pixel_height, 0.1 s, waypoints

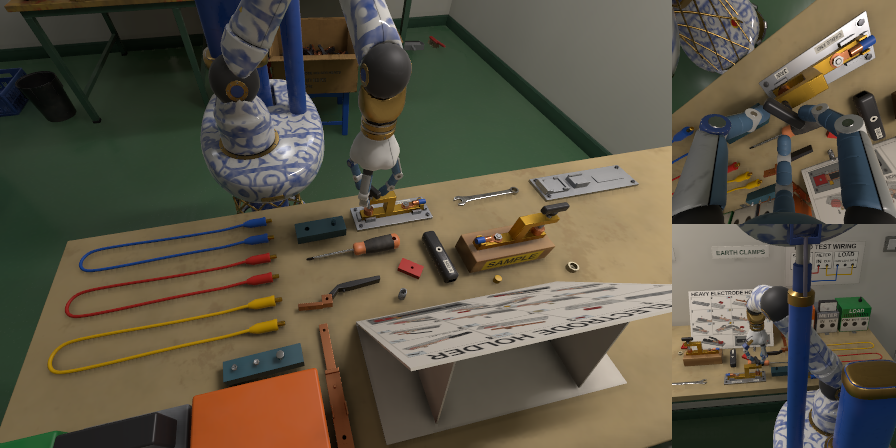R 74 480 469, 0 100 0, 65 0 -76, 38, tips 0 -27 147, 24 14 147, -23 14 146. Base. Camera 583, 1 78 62, 100 -1 0

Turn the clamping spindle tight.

R365189103499582499499t500499500i498500500m500500500 B500500501
